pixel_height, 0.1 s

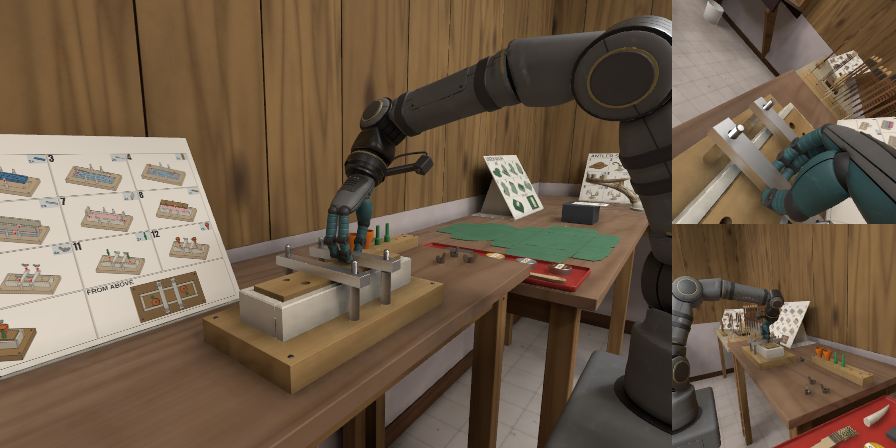R 20 145 549, 1 100 0, -66 1 -75, 15, tips 13 25 104, 20 53 105, 5 53 105. Base. Camera 238, 0 18 98, 100 1 0

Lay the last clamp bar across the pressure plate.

R350253092500500500485t501518494i499492497m500492497 B500500500
